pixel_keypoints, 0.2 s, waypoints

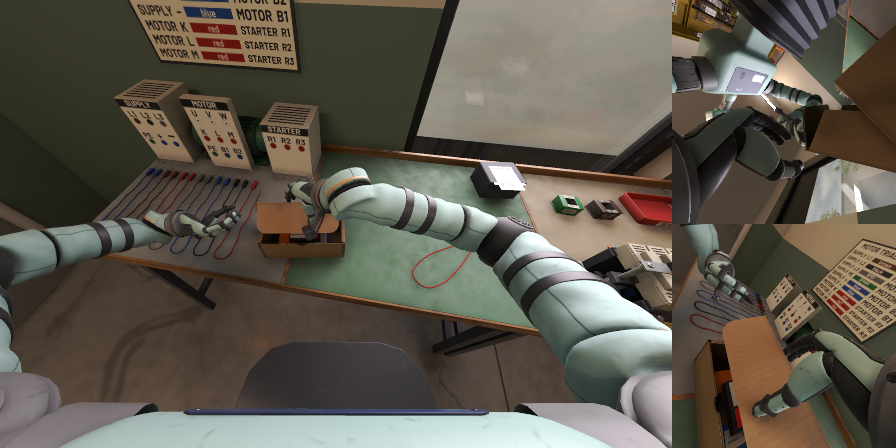R -84 -32 533, -20 45 87, -63 -74 24, 73, tips 14 -4 105, 18 81 105, 3 81 105. L -245 -29 533, 82 -55 19, -50 -51 70, 32, tips 13 -18 104, 18 -62 106, 3 -64 105. Base. Head 0 50. Camera 1434, 0 -59 -80

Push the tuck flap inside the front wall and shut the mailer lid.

R469432501475499503454460499t495503501i501500500m500500500 L355469471402461583410461602t500498501i500501500m500502501 B500500500
